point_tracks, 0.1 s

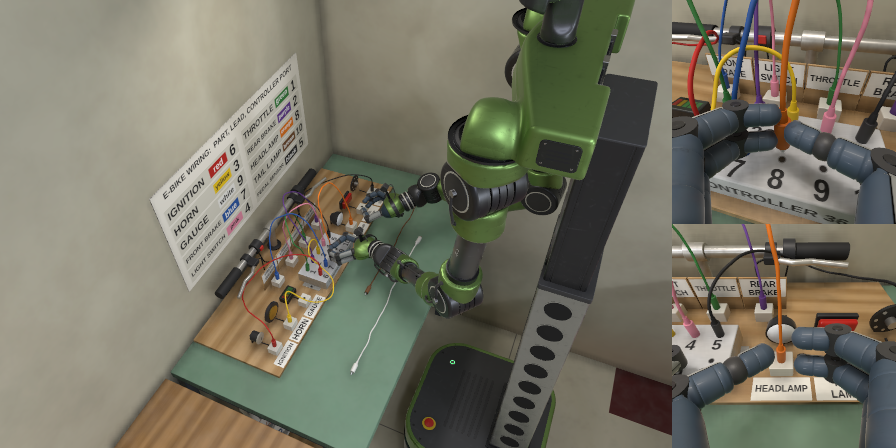R 88 -57 1818, -80 1 60, 40 -73 55, 13, tips 0 -16 129, 12 14 131, -12 14 131. L -21 75 1755, -95 3 32, 22 -66 72, 3, tips 0 9 127, 12 -11 130, -12 -12 131. Base. Camera 1390, -7 -69 -72
0: (393.6, 204.5, 1.747)
1: (360.0, 209.3, 1.809)
2: (363.7, 202.1, 1.827)
3: (0.000, -0.016, 0.129)
4: (0.012, 0.014, 0.131)
5: (-0.012, 0.014, 0.131)
10: (365.0, 246.1, 1.717)
11: (329.3, 244.3, 1.764)
12: (327.6, 249.3, 1.747)
13: (0.000, 0.009, 0.127)
14: (0.012, -0.011, 0.130)
15: (-0.012, -0.012, 0.131)
base: (0.000, 0.000, 0.000)

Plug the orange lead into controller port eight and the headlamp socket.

0: (393.6, 204.6, 1.747)
1: (360.0, 209.3, 1.809)
2: (363.7, 202.2, 1.827)
3: (0.000, -0.016, 0.130)
5: (-0.012, 0.015, 0.131)
10: (364.8, 246.9, 1.720)
11: (329.1, 245.7, 1.767)
12: (327.6, 250.0, 1.753)
13: (0.000, 0.000, 0.122)
14: (0.012, -0.001, 0.125)
15: (-0.012, 0.000, 0.125)
